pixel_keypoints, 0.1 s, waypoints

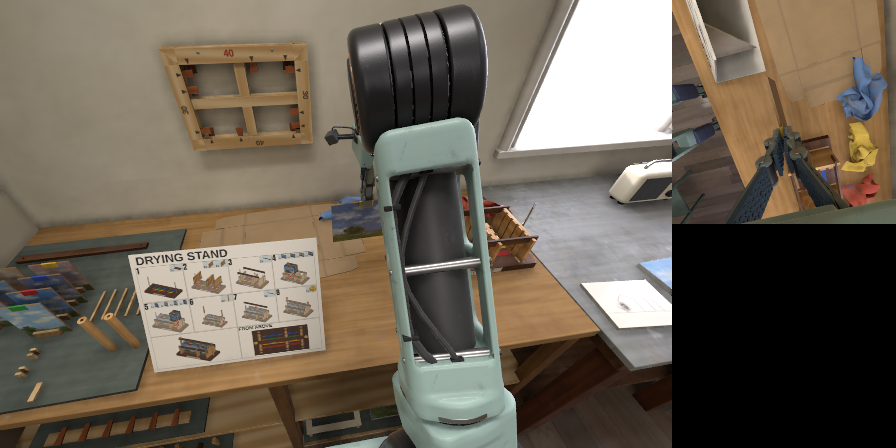R 77 -61 728, 3 74 67, -16 -66 74, 3. Base. Camera 746, 0 -75 -67

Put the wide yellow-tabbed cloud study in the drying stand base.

R565404510560469512559464505 B500500500
